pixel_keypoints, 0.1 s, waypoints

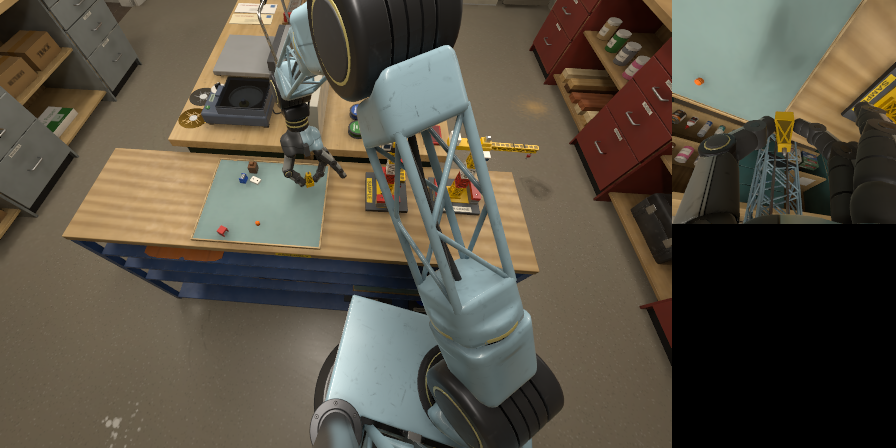R -86 -144 900, 9 67 74, 93 -32 18, 20, tips 0 -23 176, 30 100 175, 0 21 178, -30 104 172. Base. Camera 1698, 0 -49 -87

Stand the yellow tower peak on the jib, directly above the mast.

R473371466475426470483423467t500511495i500500500m500482493r500496502 B500500500
